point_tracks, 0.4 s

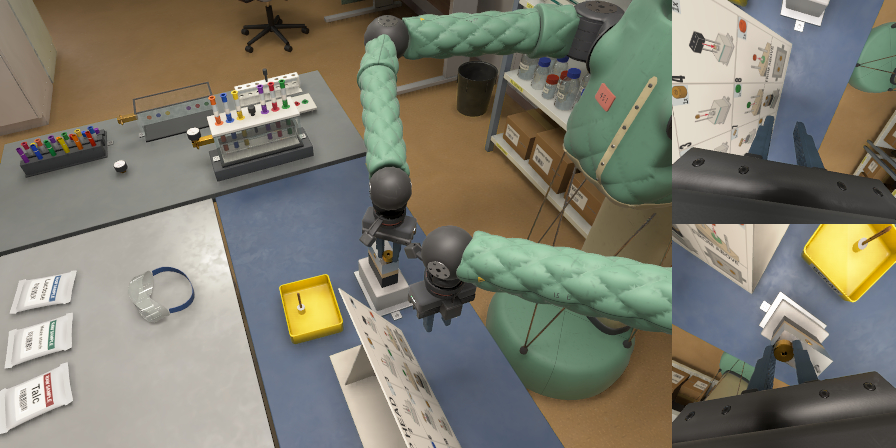R 122 70 1136, 6 68 73, -92 -25 31, 25. L 195 188 941, 6 68 73, 94 -28 18, 29. Camera 1863, -6 -68 -73
0: (388.4, 217.6, 1.049)
1: (396.7, 255.7, 1.129)
2: (378.3, 250.5, 1.143)
10: (442.3, 283.8, 0.853)
11: (447.4, 316.6, 0.945)
12: (424.7, 324.6, 0.936)

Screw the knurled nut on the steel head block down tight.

0: (388.2, 217.7, 1.048)
1: (390.5, 259.6, 1.122)
2: (384.5, 246.7, 1.149)
10: (442.4, 283.7, 0.853)
11: (447.5, 316.5, 0.945)
12: (424.7, 324.4, 0.936)
